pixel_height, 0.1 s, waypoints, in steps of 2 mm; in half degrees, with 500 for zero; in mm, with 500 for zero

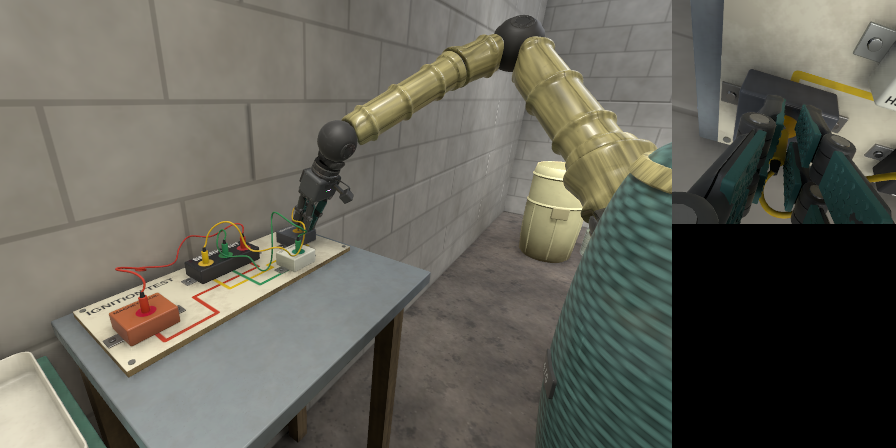R -74 303 800, -34 90 27, -61 0 -79, 12. Camera 1221, 1 36 93, 100 -2 0

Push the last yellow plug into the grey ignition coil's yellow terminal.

R304224454499500499491
